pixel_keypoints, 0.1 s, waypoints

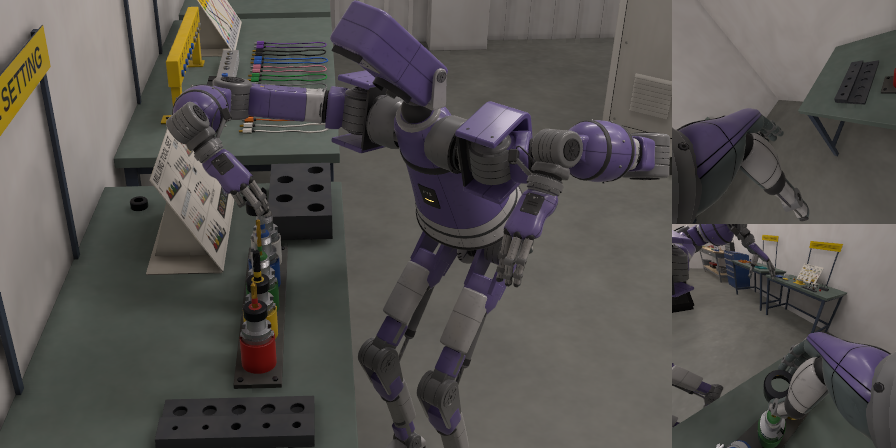R -176 -46 1928, 36 67 64, 52 43 -74, 43, tips 16 19 124, 24 77 126, 6 76 125, -10 43 56. L 334 71 1650, 1 87 50, 55 -42 72, 96, tips 15 12 123, 21 -106 124, 4 -106 125, -13 -107 122. Base. Camera 1217, -1 -86 -50

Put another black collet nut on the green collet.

R394415502414467499424481504t502520496i499490499m500491498r500500500 L684470500690534500665576500 B500500501
